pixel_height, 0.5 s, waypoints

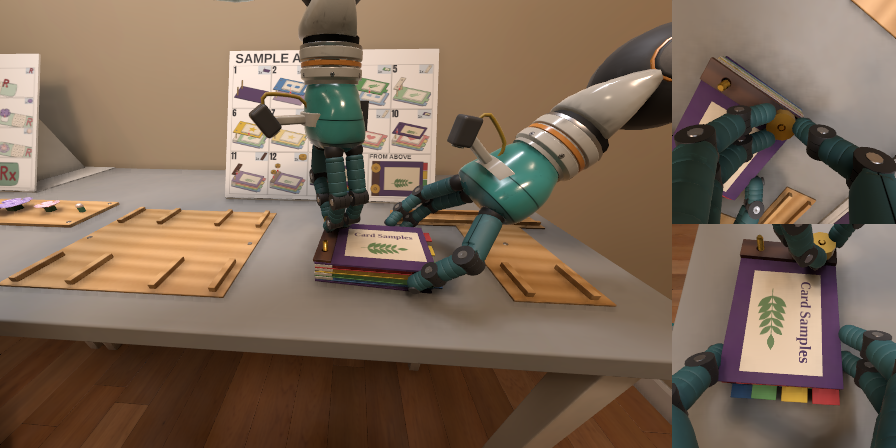R 89 161 224, -68 73 7, 3 -6 100, 86, tips 0 -53 145, 12 51 146, -12 50 146. L -5 138 265, 0 100 0, -43 0 90, 13, tips 0 16 145, 12 -15 146, -12 -14 146. Base. Head -3 30. Camera 188, 0 50 87, 100 0 0

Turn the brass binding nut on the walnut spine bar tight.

R408246027500500500485t500506500i500495500m500494500 L331213050500512500487t500482492i500514494m500512495 B500500500
